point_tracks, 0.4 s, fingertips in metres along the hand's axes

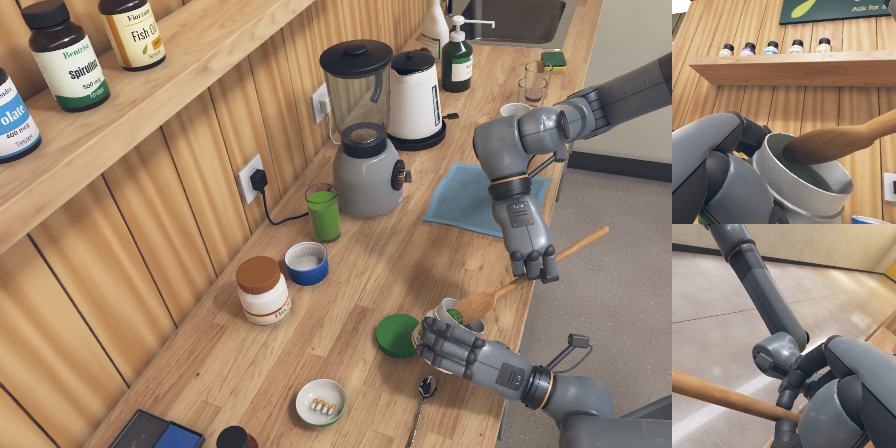R 322 81 859, 27 76 59, -1 61 -79, 0, tips 17 34 107, 25 54 109, 6 45 63, -14 42 56. L 180 178 865, -60 -23 77, 71 29 64, 86, tips 17 11 122, 28 -92 126, 6 -93 126, -17 -91 121. Camera 1721, -11 -75 -65
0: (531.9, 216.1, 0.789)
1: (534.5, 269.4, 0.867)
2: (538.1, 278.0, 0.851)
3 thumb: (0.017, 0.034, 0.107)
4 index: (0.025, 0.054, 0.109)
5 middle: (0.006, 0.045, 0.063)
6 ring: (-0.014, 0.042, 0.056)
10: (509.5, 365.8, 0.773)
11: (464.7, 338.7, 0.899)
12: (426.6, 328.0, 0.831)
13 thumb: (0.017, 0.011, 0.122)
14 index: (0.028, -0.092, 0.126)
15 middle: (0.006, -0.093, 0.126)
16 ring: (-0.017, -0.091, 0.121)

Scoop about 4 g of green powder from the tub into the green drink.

0: (556.8, 198.0, 0.788)
1: (554.8, 254.2, 0.866)
2: (558.9, 262.4, 0.850)
3 thumb: (0.023, 0.049, 0.100)
4 index: (0.024, 0.038, 0.097)
6 ring: (-0.013, 0.042, 0.056)
10: (509.7, 365.5, 0.773)
11: (462.4, 337.8, 0.895)
12: (429.6, 328.5, 0.836)
13 thumb: (0.018, -0.032, 0.125)
14 index: (0.026, -0.069, 0.125)
15 middle: (0.006, -0.066, 0.121)
16 ring: (-0.016, -0.086, 0.121)
